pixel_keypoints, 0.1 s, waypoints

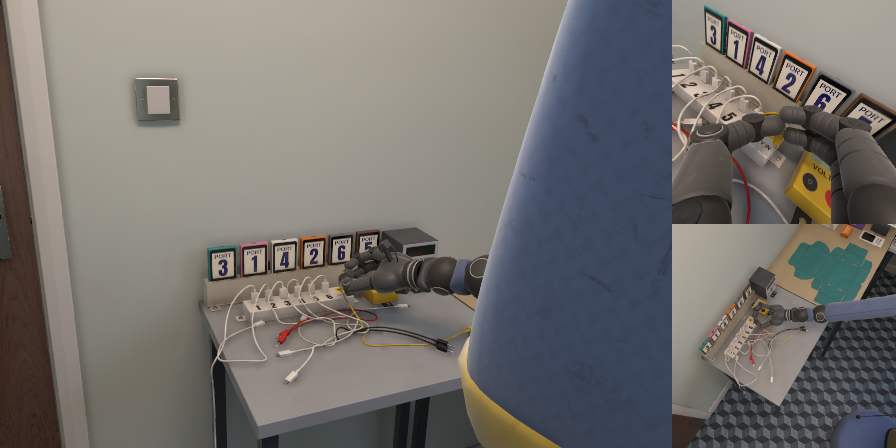R 28 110 1326, -73 2 69, 58 -51 63, 0, tips 0 -10 158, 15 3 158, -15 10 161. Base. Camera 602, 4 -95 -31

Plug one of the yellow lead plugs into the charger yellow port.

R531592501500569516507564512t500513491i500493495m500484491 B500500500
